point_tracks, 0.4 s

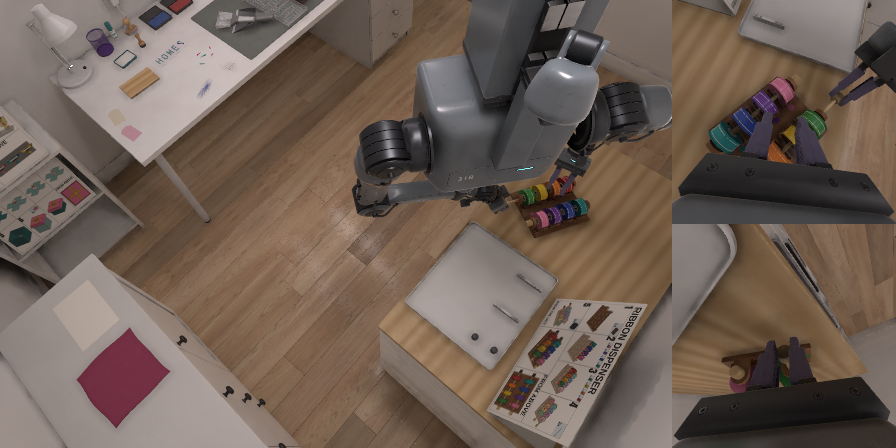R 566 -66 1563, 56 22 80, -28 -85 44, 18. L 712 -117 1483, -25 80 55, -82 -48 31, 33. Base. Camera 1472, -9 -43 -90
0: (490.9, 194.0, 1.467)
1: (503.5, 208.3, 1.554)
2: (498.5, 198.9, 1.571)
10: (575.4, 154.2, 1.418)
11: (547.4, 183.2, 1.491)
12: (563.4, 190.6, 1.475)
base: (0.000, 0.000, 0.000)

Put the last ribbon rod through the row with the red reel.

0: (495.7, 192.5, 1.468)
1: (507.0, 204.5, 1.559)
2: (504.3, 199.5, 1.568)
10: (575.4, 154.3, 1.418)
11: (547.3, 183.2, 1.491)
12: (563.3, 190.6, 1.475)
